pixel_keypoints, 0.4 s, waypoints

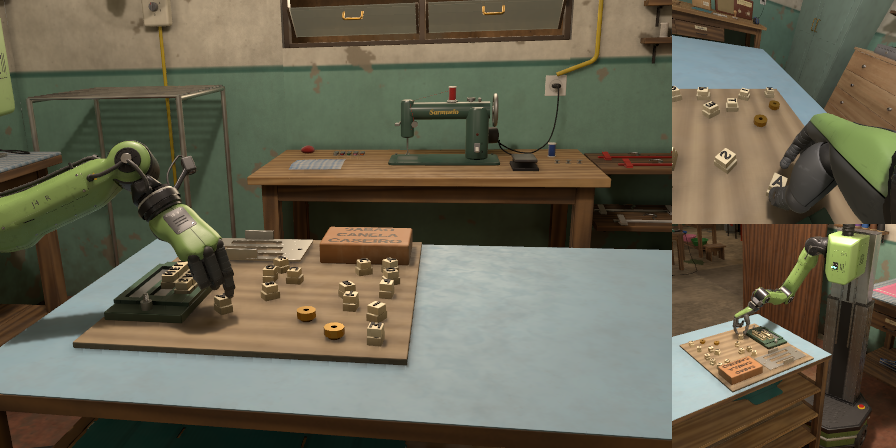R -176 94 986, 27 86 44, 62 20 -76, 15, tips 15 26 124, 15 68 126, 6 43 74, -10 41 66. Base. Camera 407, -3 -96 -27

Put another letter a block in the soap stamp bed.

R357506503379600505392610502t499501500i499500500m500500500r500500500 B500500500
